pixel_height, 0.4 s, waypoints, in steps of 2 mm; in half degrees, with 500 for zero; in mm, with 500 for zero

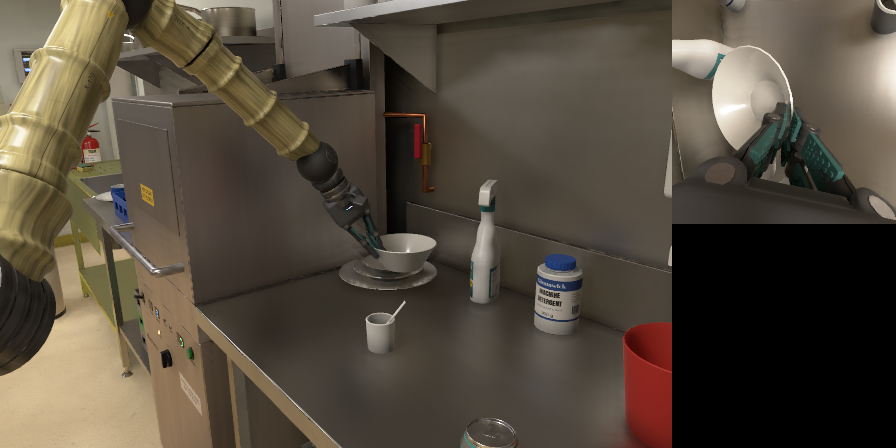R 70 380 1168, 50 86 12, -83 51 -21, 5. Camera 1425, -1 27 96, 100 4 0

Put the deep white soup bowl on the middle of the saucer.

R369230524501452500495
